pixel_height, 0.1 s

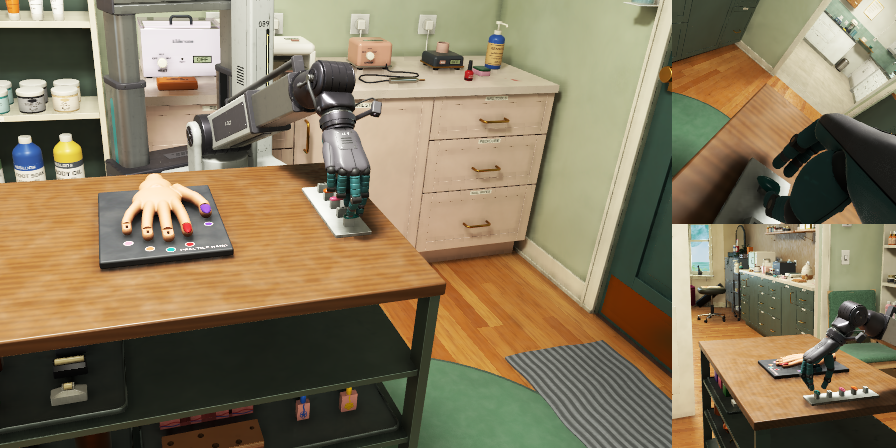R 56 474 1060, 1 100 0, 29 -1 -96, 24, tips 15 28 122, 24 67 123, 6 67 123, -9 31 78, -18 32 70. Camera 524, 3 44 90, 100 -6 0

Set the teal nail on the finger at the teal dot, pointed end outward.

R350208042500500499499t500500500m500500500r500500500l500500501
